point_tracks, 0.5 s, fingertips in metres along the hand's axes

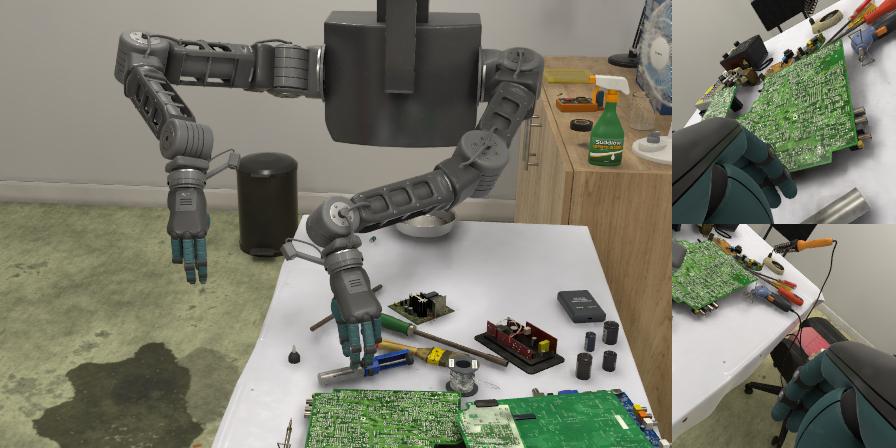R -234 78 1557, 1 92 39, 6 39 -92, 34, tips 15 22 125, 24 71 125, 6 71 125, -10 40 66. L 28 213 1487, 4 95 32, -38 -29 88, 32, tips 15 -24 124, 24 -70 125, 6 -71 125, -10 -40 66. Camera 820, 0 -92 -39
0: (192.5, 203.2, 1.510)
1: (198.7, 261.8, 1.581)
2: (196.3, 275.8, 1.532)
3 thumb: (0.015, 0.022, 0.125)
4 index: (0.024, 0.071, 0.125)
5 middle: (0.006, 0.071, 0.125)
6 ring: (-0.010, 0.040, 0.066)
10: (349.7, 286.1, 1.448)
11: (345.8, 347.7, 1.510)
12: (358.5, 360.9, 1.464)
13 thumb: (0.015, -0.024, 0.124)
14 index: (0.024, -0.070, 0.125)
15 middle: (0.006, -0.071, 0.125)
16 ring: (-0.010, -0.040, 0.066)

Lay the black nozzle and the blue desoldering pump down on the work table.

0: (192.4, 203.2, 1.510)
1: (198.7, 261.8, 1.582)
2: (196.3, 275.7, 1.532)
3 thumb: (0.015, 0.022, 0.124)
4 index: (0.024, 0.072, 0.125)
5 middle: (0.006, 0.072, 0.125)
10: (349.6, 300.8, 1.460)
11: (345.9, 361.7, 1.520)
12: (358.1, 374.6, 1.477)
14 index: (0.024, -0.069, 0.125)
15 middle: (0.006, -0.070, 0.125)
16 ring: (-0.010, -0.040, 0.065)
